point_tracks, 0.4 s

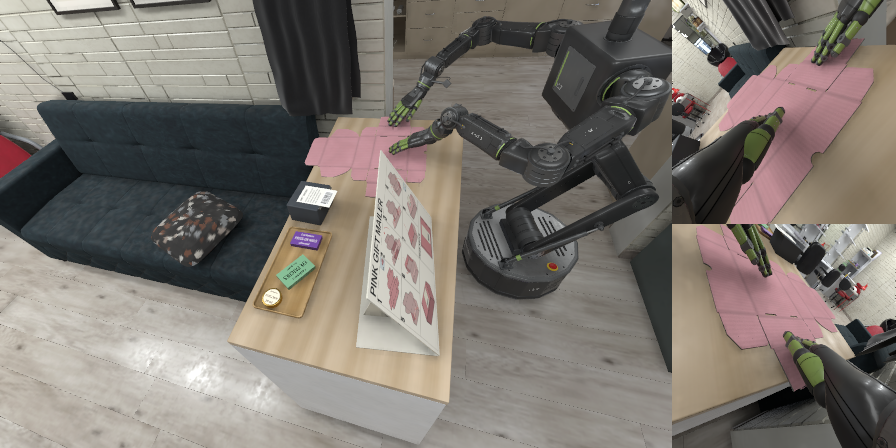R 331 -450 1351, 10 66 74, -87 41 -25, 29, tips 55 104 75, 26 141 100, 5 154 101, -17 145 97, -40 120 89. L 308 -250 1153, 12 64 76, 85 33 -41, 28, tips 56 -104 74, 26 -140 101, 4 -153 102, -18 -145 97, -40 -123 85. Base. Camera 761, -13 -64 -75
0: (413.1, 93.6, 1.261)
1: (415.1, 118.4, 1.357)
2: (406.1, 122.1, 1.344)
3: (0.055, 0.104, 0.075)
4: (0.026, 0.141, 0.100)
5: (0.005, 0.154, 0.101)
6: (-0.017, 0.145, 0.097)
7: (-0.040, 0.120, 0.089)
10: (420.4, 128.2, 1.062)
11: (423.5, 157.8, 1.143)
12: (411.2, 154.7, 1.163)
13: (0.056, -0.104, 0.074)
14: (0.026, -0.140, 0.101)
15: (0.004, -0.153, 0.102)
16: (-0.018, -0.145, 0.097)
17: (-0.040, -0.123, 0.085)
base: (0.000, 0.000, 0.000)

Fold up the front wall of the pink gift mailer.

0: (413.2, 96.0, 1.270)
1: (415.2, 120.5, 1.366)
2: (406.3, 124.2, 1.353)
4: (0.027, 0.144, 0.096)
5: (0.004, 0.153, 0.102)
7: (-0.040, 0.122, 0.085)
10: (419.6, 136.4, 1.086)
11: (422.5, 164.7, 1.168)
12: (410.6, 161.4, 1.187)
13: (0.056, -0.103, 0.075)
14: (0.026, -0.143, 0.097)
